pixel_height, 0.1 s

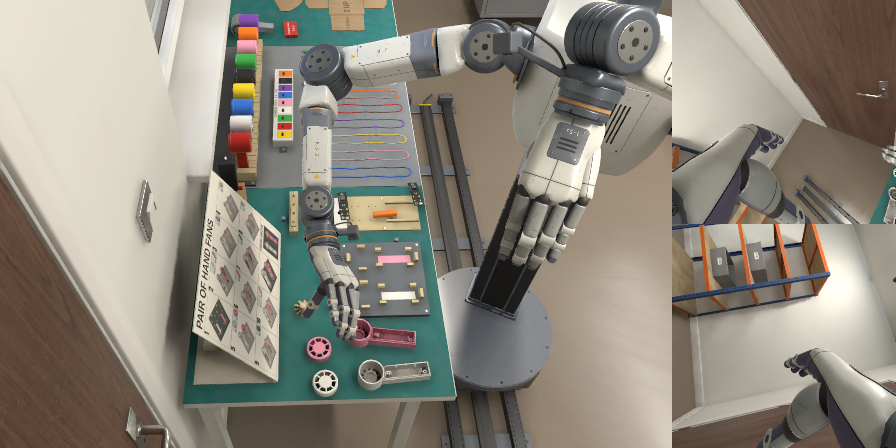R 11 1014 530, -27 61 -75, 66 -45 -60, 96, tips 15 -12 123, 21 106 124, 4 106 125, -13 107 122, -28 104 102. L 242 584 452, 0 100 0, 41 0 91, 96, tips 15 12 123, 21 -106 124, 4 -106 125, -13 -107 122, -28 -104 102. Base. Camera 1342, 2 80 60, 100 -2 0

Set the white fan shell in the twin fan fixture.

R361346289497509503500t500500500 L522215758500500500500 B500500500
